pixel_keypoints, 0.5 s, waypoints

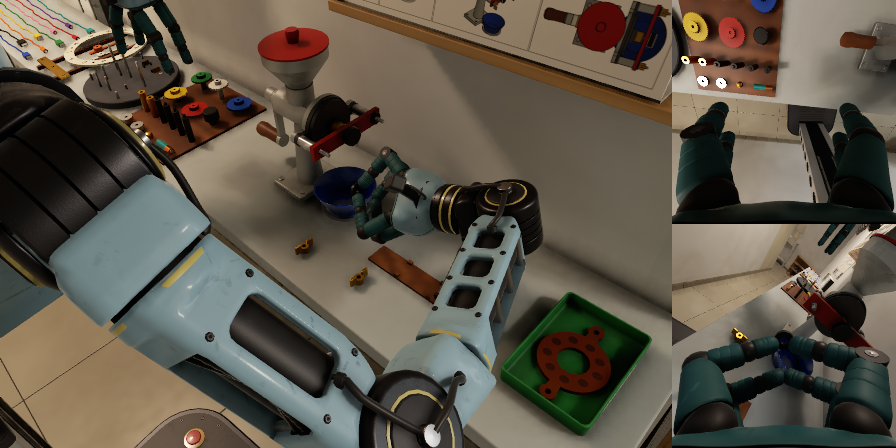R 33 -42 740, -73 -16 66, 30 -95 10, 7, tips 19 -12 109, 19 12 108, -19 6 108, -19 -6 108. L -302 -286 877, 8 72 69, 76 40 -51, 112, tips 19 66 131, 19 -66 131, -19 -66 131, -19 66 131. Base. Camera 595, -8 -72 -69

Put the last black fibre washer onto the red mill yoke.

R565464547499419528507402526t500504497i500495497m500496497r500504497 L292135500341256500295228500 B500500500
